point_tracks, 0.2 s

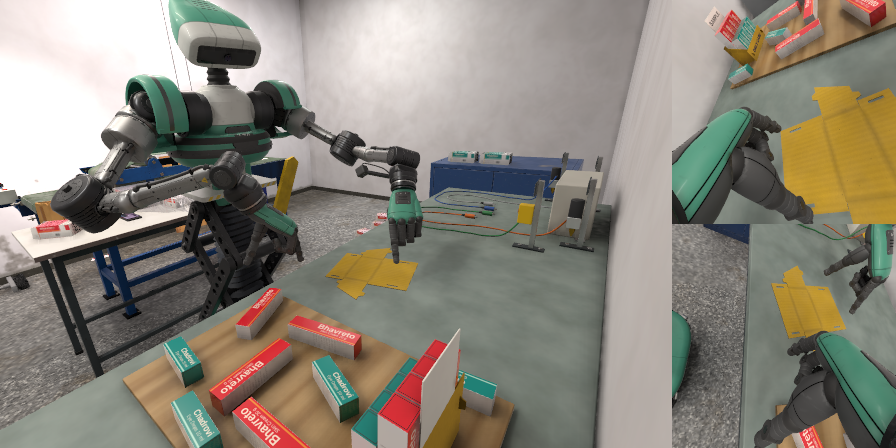R -134 76 713, -13 93 34, 92 -1 40, 72, tips 15 -12 123, 15 105 124, 6 44 74, -10 40 66, -22 39 60. L 142 57 764, 4 94 33, 16 -33 93, 70, tips 15 12 123, 15 -104 124, 6 -43 74, -10 -40 66, -21 -39 60. Base. Camera 376, -5 -94 -33
0: (278.4, 205.8, 0.673)
1: (253.1, 258.6, 0.695)
2: (294.5, 256.4, 0.732)
3: (0.015, -0.012, 0.123)
4: (0.015, 0.105, 0.124)
5: (0.006, 0.044, 0.074)
6: (-0.010, 0.040, 0.066)
7: (-0.022, 0.039, 0.060)
10: (396.2, 198.1, 0.724)
11: (395.0, 240.1, 0.806)
12: (395.6, 255.4, 0.722)
13: (0.015, 0.012, 0.123)
14: (0.015, -0.104, 0.124)
15: (0.006, -0.043, 0.074)
16: (-0.010, -0.040, 0.066)
17: (-0.021, -0.039, 0.060)
base: (0.000, 0.000, 0.000)

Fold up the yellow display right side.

0: (278.4, 205.4, 0.674)
1: (253.1, 258.3, 0.696)
2: (294.6, 256.1, 0.732)
4: (0.015, 0.106, 0.124)
7: (-0.021, 0.039, 0.060)
10: (396.6, 209.4, 0.726)
11: (395.7, 250.4, 0.807)
12: (396.3, 266.6, 0.723)
13: (0.015, 0.011, 0.123)
14: (0.015, -0.105, 0.124)
